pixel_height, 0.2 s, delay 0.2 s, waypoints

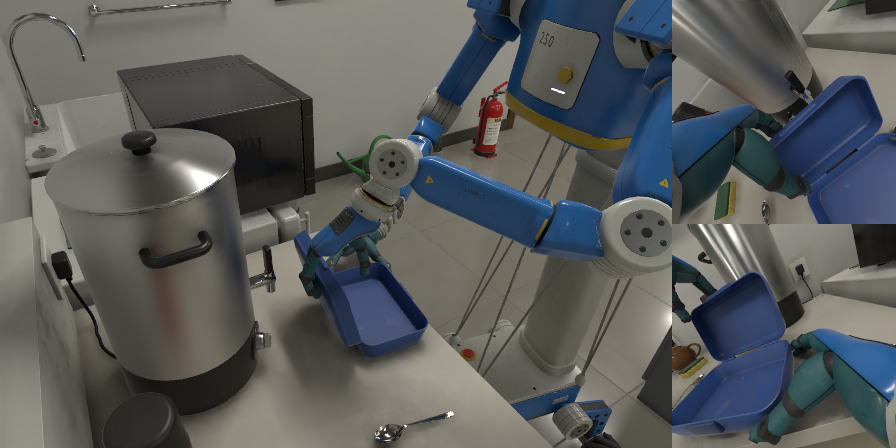R 49 647 748, 15 36 -92, -99 0 -16, 96, tips 15 -18 119, 21 113 120, 4 114 120. L 4 505 587, 10 99 4, 92 -10 37, 74, tips 15 -2 125, 21 -91 126, 4 -92 125. Base. Camera 668, 0 56 83, 100 0 0

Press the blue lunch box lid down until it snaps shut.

R359278022502500500500t500500500i500499501m500501500 L355274162500501500500t500500500i500499500m500500500 B501499500
